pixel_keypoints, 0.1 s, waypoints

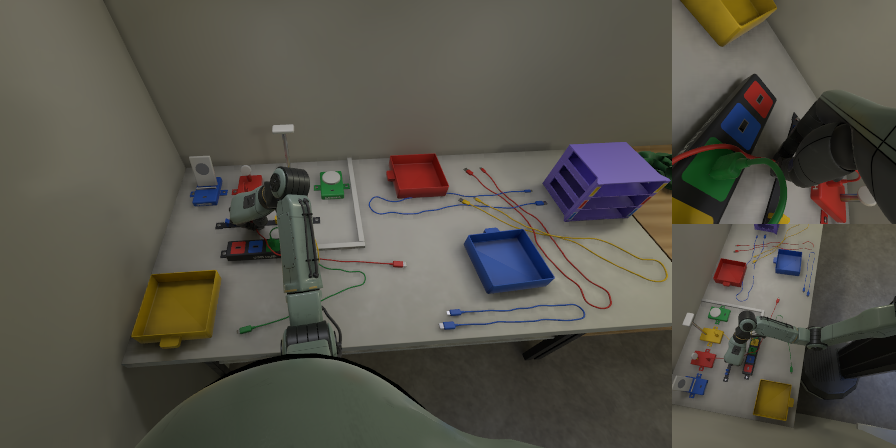R -228 5 891, -2 32 95, -100 0 -3, 0, tips 20 49 150, 23 63 151, 8 54 76, -14 52 68. Base. Head -17 51. Camera 721, 0 -62 -78

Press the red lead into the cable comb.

R410479500t501515495i503486495m500500501r500500500 B500500500 E501500
